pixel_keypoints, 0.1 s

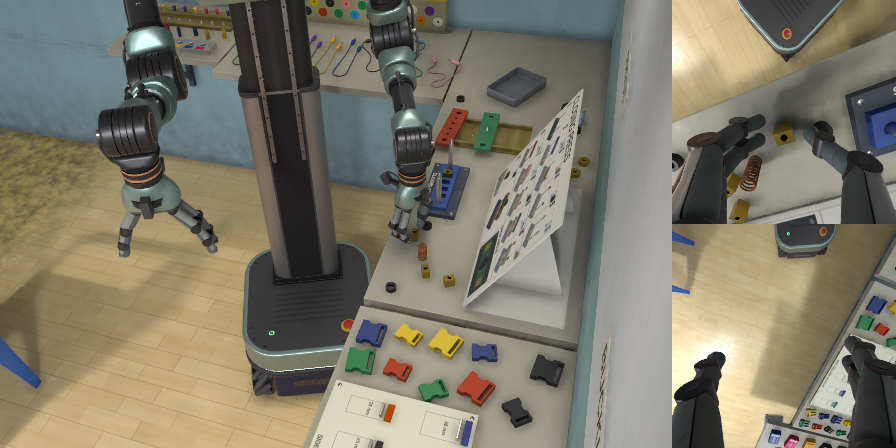R -283 36 1144, 7 73 68, 100 -10 0, 126, tips 0 -75 146, 12 74 147, -12 74 147. L 174 12 1553, 8 73 68, 69 -53 49, 41, tips 0 30 146, 12 -28 147, -12 -28 147. Base. Camera 1102, -8 -73 -68

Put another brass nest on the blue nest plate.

R314449500 L575446500582497499567516501t500490500i500495500m500509500 B500500500
